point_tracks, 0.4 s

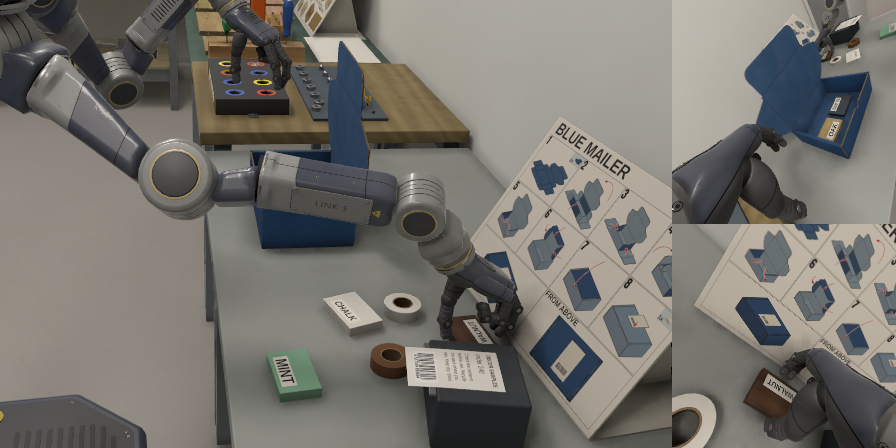R 196 148 1117, -7 89 45, 96 -6 26, 64, tips 15 7 124, 24 86 125, 7 86 125, -10 40 66, -21 39 59. L -154 -286 1543, 1 91 42, -91 -17 38, 82, tips 15 2 124, 23 -95 126, 6 -95 125, -10 -40 66, -21 -39 59. Base. Camera 649, 7 -89 -45
0: (485.3, 253.6, 1.063)
1: (445.0, 329.3, 1.106)
2: (498.6, 323.9, 1.128)
3: (0.015, 0.007, 0.124)
4: (0.024, 0.086, 0.125)
5: (0.007, 0.086, 0.125)
6: (-0.010, 0.040, 0.066)
7: (-0.021, 0.039, 0.059)
10: (254.1, 16.8, 1.493)
11: (234.8, 76.0, 1.563)
12: (279.8, 81.2, 1.524)
13: (0.015, 0.002, 0.124)
14: (0.023, -0.095, 0.126)
15: (0.006, -0.095, 0.125)
16: (-0.010, -0.040, 0.066)
17: (-0.021, -0.039, 0.059)
base: (0.000, 0.000, 0.000)

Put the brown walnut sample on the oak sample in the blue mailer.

0: (485.1, 256.4, 1.065)
1: (449.5, 331.5, 1.110)
2: (494.4, 326.9, 1.128)
3: (0.015, 0.014, 0.124)
4: (0.024, 0.078, 0.125)
5: (0.007, 0.078, 0.125)
10: (254.1, 16.8, 1.493)
11: (234.8, 76.1, 1.563)
12: (279.8, 81.2, 1.524)
16: (-0.010, -0.041, 0.065)
